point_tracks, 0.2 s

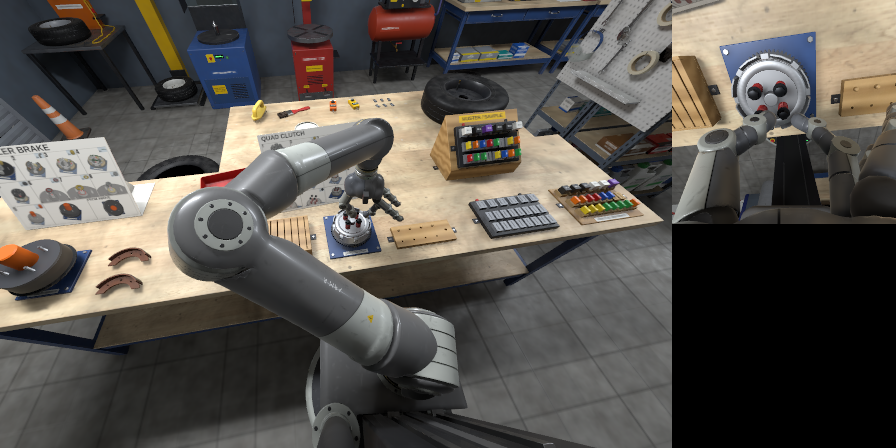R 80 -38 758, 0 58 82, 100 1 -1, 19, tips 0 -23 176, 30 124 157, 0 20 178, -30 124 157. Camera 746, 0 -58 -82
0: (362.7, 186.0, 0.660)
1: (353.2, 211.6, 0.758)
2: (365.0, 211.7, 0.758)
3: (0.000, -0.023, 0.176)
4: (0.030, 0.124, 0.157)
5: (0.000, 0.020, 0.178)
6: (-0.030, 0.124, 0.157)

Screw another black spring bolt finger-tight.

0: (362.2, 184.2, 0.664)
1: (353.6, 212.0, 0.757)
2: (363.7, 208.0, 0.767)
3: (0.000, -0.022, 0.176)
4: (0.030, 0.125, 0.157)
6: (-0.030, 0.125, 0.157)
